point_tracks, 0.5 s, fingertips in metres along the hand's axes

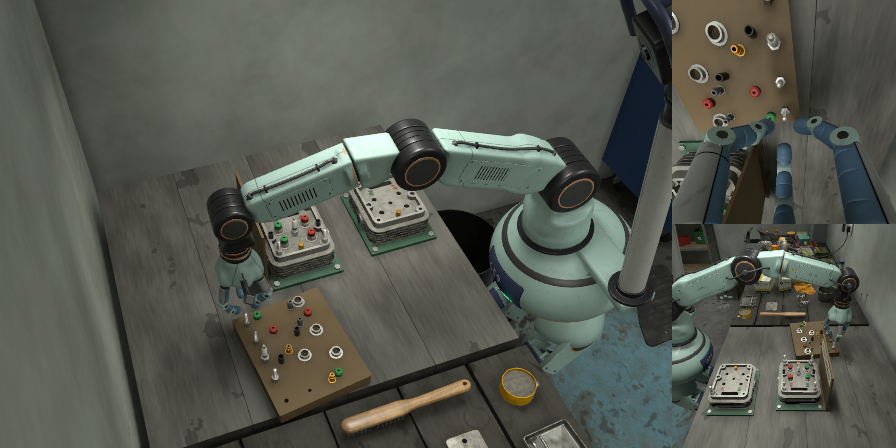R -186 156 1474, 1 69 73, -98 -14 14, 27, tips 0 -21 146, 19 10 147, -18 11 146. Base. Camera 1287, 1 -69 -73
0: (236.8, 261.8, 1.386)
1: (254.2, 302.0, 1.470)
2: (232.0, 298.4, 1.477)
3 thumb: (0.000, -0.021, 0.146)
4 index: (0.019, 0.010, 0.147)
5 middle: (-0.018, 0.011, 0.146)
base: (0.000, 0.000, 0.000)

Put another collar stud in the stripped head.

0: (237.5, 269.1, 1.399)
1: (254.6, 307.3, 1.485)
2: (232.0, 306.3, 1.487)
